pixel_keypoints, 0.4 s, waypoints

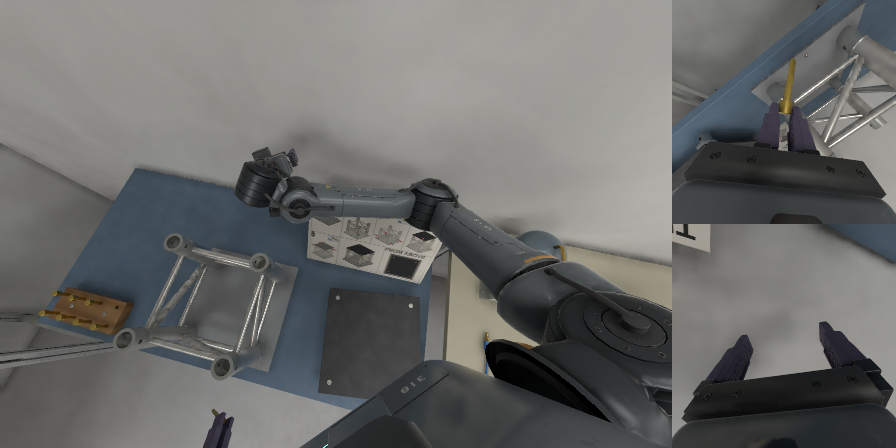R -161 -166 620, -8 -45 89, -95 29 6, 94. L -278 491 585, -6 -40 91, -58 -73 -36, 17. Base. Camera 1613, 0 -36 -93

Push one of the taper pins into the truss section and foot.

R430422500 L431845570435762575438775563 B500500500
